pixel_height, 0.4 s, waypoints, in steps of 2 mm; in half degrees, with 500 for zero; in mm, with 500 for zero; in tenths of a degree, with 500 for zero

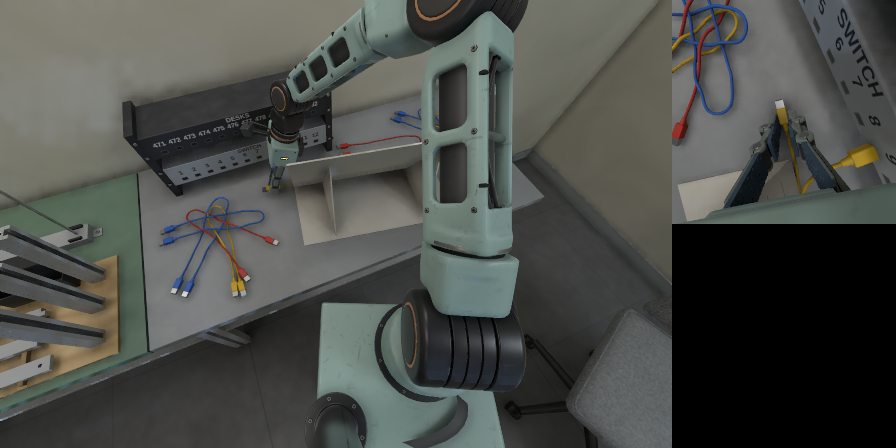R -176 621 476, -31 95 -7, -21 0 98, 13. Base. Camera 1405, 0 87 49, 100 0 0

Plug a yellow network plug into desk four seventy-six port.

R272181397500500500487 B500500500
